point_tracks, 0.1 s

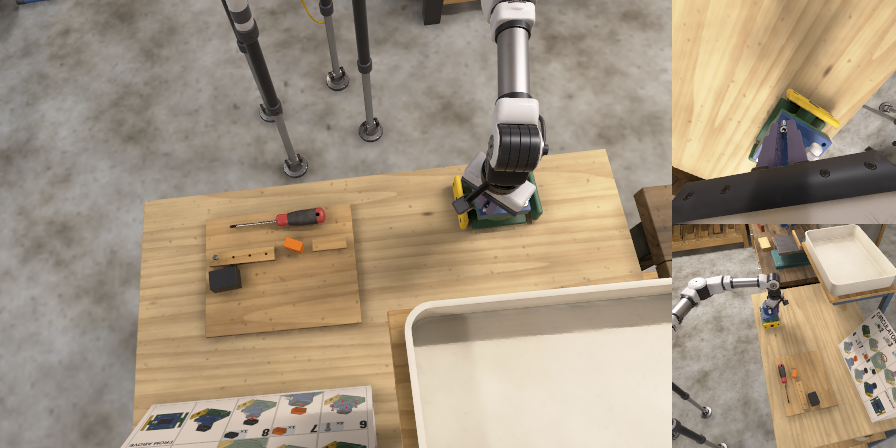R 283 -36 946, 10 33 94, -76 -58 28, 10. Base. Camera 995, -9 -33 -94
0: (499.3, 177.1, 0.833)
1: (492.8, 208.4, 0.942)
2: (479.3, 199.4, 0.950)
base: (0.000, 0.000, 0.000)

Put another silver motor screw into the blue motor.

0: (498.2, 178.5, 0.839)
1: (489.7, 208.0, 0.949)
2: (480.7, 202.0, 0.955)
